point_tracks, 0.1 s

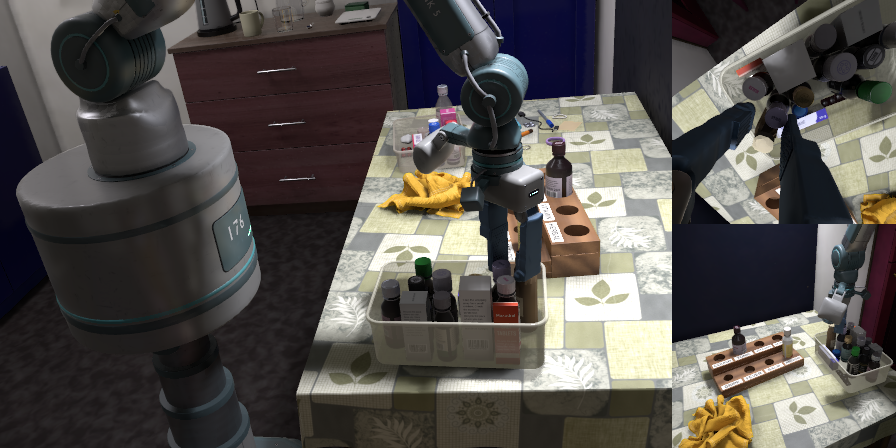R 232 52 944, 14 88 45, -56 -31 77, 36. Base. Camera 625, -15 -88 -45
0: (497.4, 182.8, 0.890)
1: (515.7, 267.5, 0.923)
2: (485.7, 253.5, 0.966)
base: (0.000, 0.000, 0.000)

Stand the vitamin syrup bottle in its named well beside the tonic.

0: (496.9, 183.9, 0.890)
1: (515.3, 268.5, 0.923)
2: (485.4, 254.4, 0.966)
